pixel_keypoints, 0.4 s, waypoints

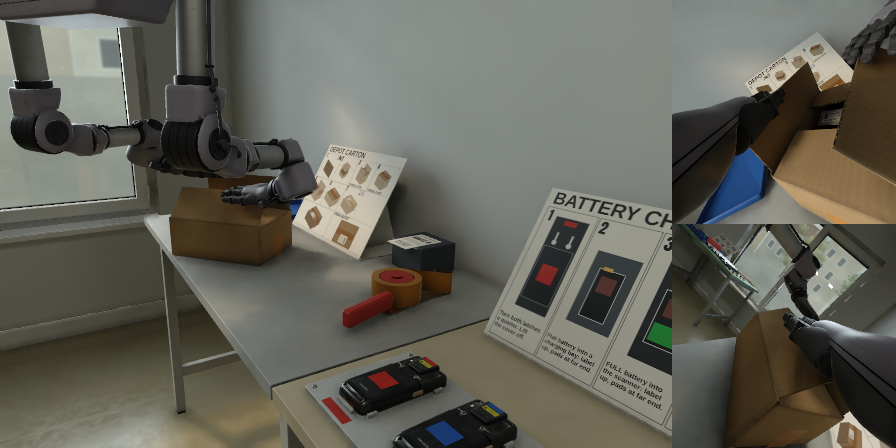R -224 -7 1233, -29 75 59, -69 -59 41, 30, tips 56 104 74, 30 143 97, 5 153 102, -20 145 98, -44 122 85. L -375 -82 1417, 38 87 31, -85 46 -25, 32, tips 56 -104 74, 31 -148 91, 5 -153 102, -20 -144 98, -44 -122 85. Base. Camera 434, 1 -96 -26

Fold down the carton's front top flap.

R421441500418505499408490497t501501500i500499500m500492509r501496504l500500500 L348409480358472474372463474i499505505m500500500r500500499l500500501 B500500500
